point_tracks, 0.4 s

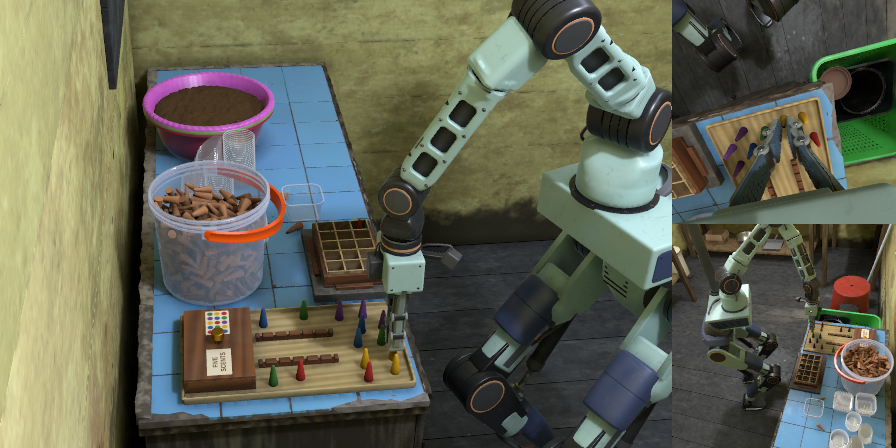R 97 186 1659, -2 84 54, 14 54 -83, 11. Base. Camera 1109, 3 -84 -54
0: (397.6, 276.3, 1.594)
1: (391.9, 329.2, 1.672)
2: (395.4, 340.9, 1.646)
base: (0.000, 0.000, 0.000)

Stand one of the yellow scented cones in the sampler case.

0: (398.2, 270.2, 1.588)
1: (392.5, 324.3, 1.664)
2: (395.6, 334.5, 1.641)
